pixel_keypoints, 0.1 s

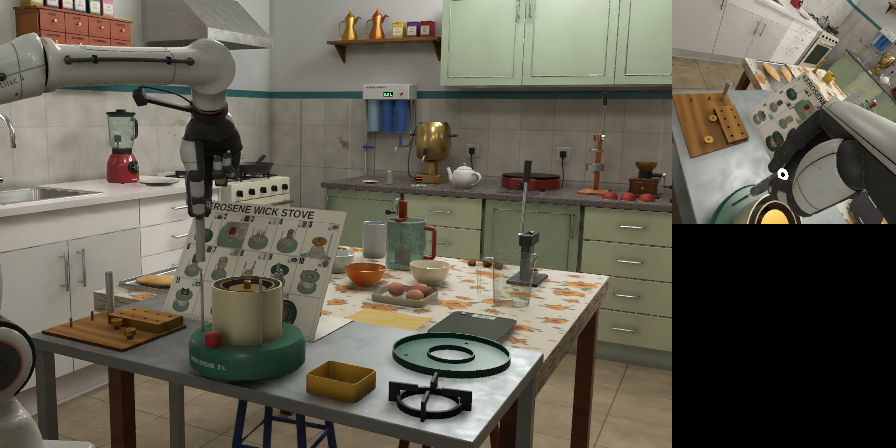R -259 -32 1346, -3 98 17, -14 -18 97, 6, tips 21 51 176, 34 76 178, 9 79 177, -15 61 79, -31 60 72. Base. Camera 483, 1 -99 -15

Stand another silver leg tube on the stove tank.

R364383503364478503365476499t501514495i498493497m500494497r500500500l501500500 B500500500
